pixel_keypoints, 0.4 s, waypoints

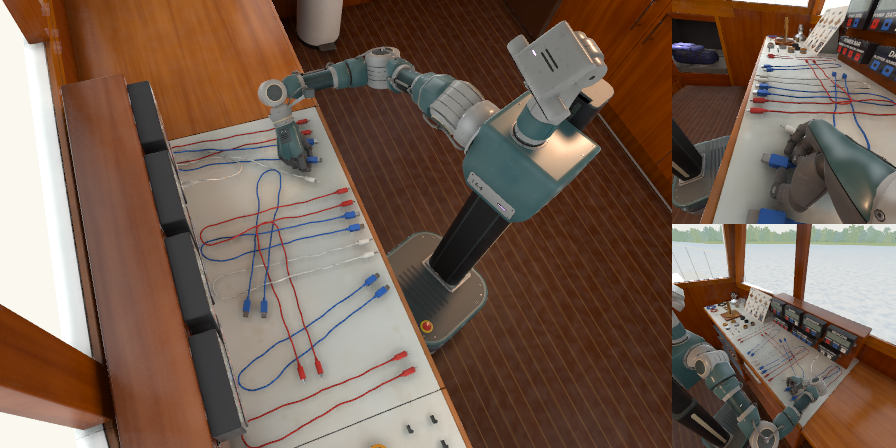R -72 -177 1401, 45 44 77, -2 87 -49, 11, tips 17 28 107, 18 66 108, 6 43 74, -10 40 66, -21 39 60. Base. Camera 1985, 8 -46 -89

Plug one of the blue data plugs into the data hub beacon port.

R452373502474404501474413504t500505499i500495500m500500500r500500500l500500500 B500500500
